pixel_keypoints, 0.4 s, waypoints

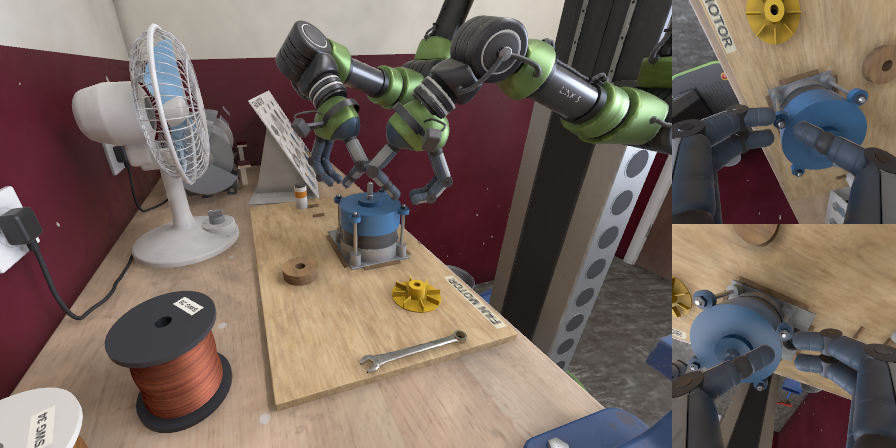R 8 -70 582, 7 91 40, -70 -24 68, 16, tips 0 -17 129, 12 16 130, -12 16 130. L 113 -39 518, -7 89 44, -99 -10 4, 16, tips 0 17 129, 12 -16 130, -12 -16 131. Base. Camera 322, -3 -90 -44

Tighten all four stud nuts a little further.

R499344503509448506498443500t500501500i500499501m500500500 L581353502557462504576466501t500499500i500500500m500501499 B500500500
